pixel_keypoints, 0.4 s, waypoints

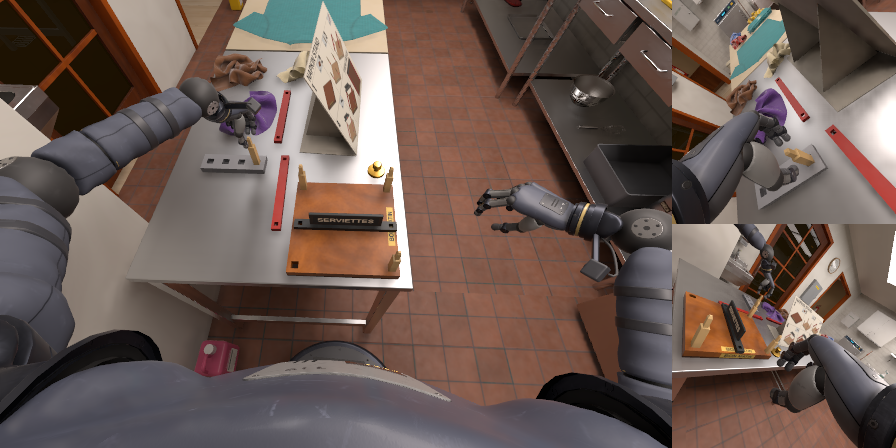R 332 -13 587, -31 21 93, -68 -73 -6, 34, tips 15 22 125, 24 71 126, 6 72 125, -10 40 66, -21 39 60. L -250 -246 770, 0 50 86, -10 86 -50, 39, tips 15 -20 124, 24 -73 125, 6 -74 125, -10 -41 66, -22 -40 59. Base. Head 5 60. Camera 674, 0 -50 -87

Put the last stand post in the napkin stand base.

R708466499661505500643474499t500500500i500501500r500500499l500500500 L400320522411384522415366516t500499500i500501500m500501500r500500500l501500500 B500500500 E505498
